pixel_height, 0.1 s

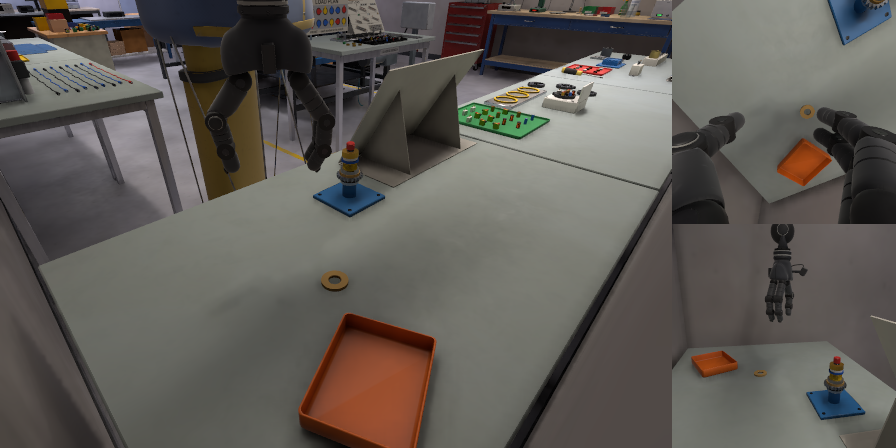R -85 213 499, 0 100 0, 98 0 20, 94, tips 0 -64 177, 15 53 178, -15 53 178. Base. Camera 425, 0 55 83, 100 0 0

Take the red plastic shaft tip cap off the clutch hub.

R292140217500509500481t500510500i500488500m500488500 B500500500
